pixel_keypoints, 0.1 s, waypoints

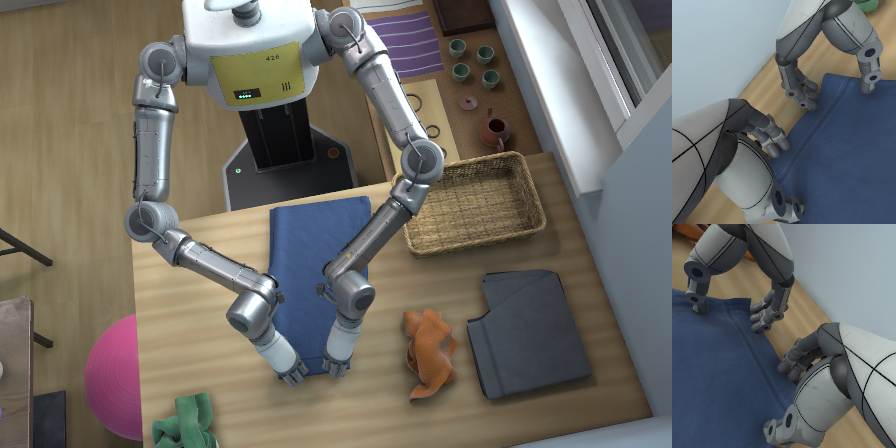R -116 350 1498, 4 39 92, 63 71 -32, 57, tips 13 14 134, 25 88 135, 6 88 136, -11 88 131. L 2 328 1501, 3 39 92, 31 -88 36, 57, tips 13 -14 134, 25 -88 136, 7 -87 135, -11 -88 131. Base. Camera 1534, -4 -38 -92

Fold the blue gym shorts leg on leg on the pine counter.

R449690502446687501462718503t500499499i500500500m500499500r500501500 L498676501504671500496709502t500500500i500501500m500500500r500499500 B500500500
